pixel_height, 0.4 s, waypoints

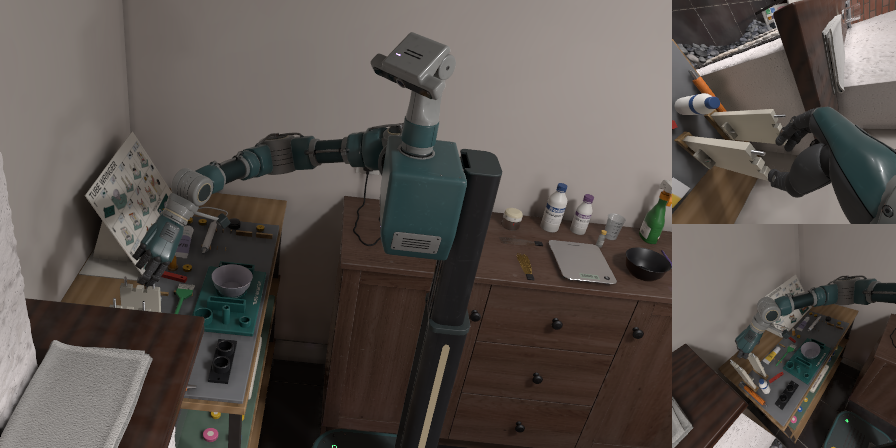R -333 934 1235, -52 85 3, 4 6 -100, 33, tips 15 23 125, 24 70 125, 6 70 125, -10 41 66, -21 40 59. Base. Camera 1194, 5 52 85, 99 -10 0

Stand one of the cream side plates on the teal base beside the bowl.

R141294192493508499499t500500500i500500500m500500500r500500500l499500499 B500500500
